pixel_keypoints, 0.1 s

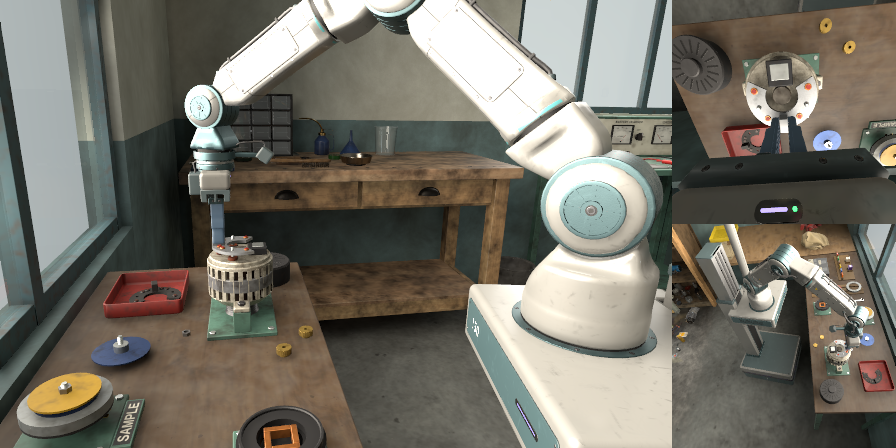R -211 20 847, -2 96 27, 20 26 -94, 11. Base. Camera 412, 2 -96 -27

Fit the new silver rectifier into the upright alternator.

R380420502383516496382521508 B500500500
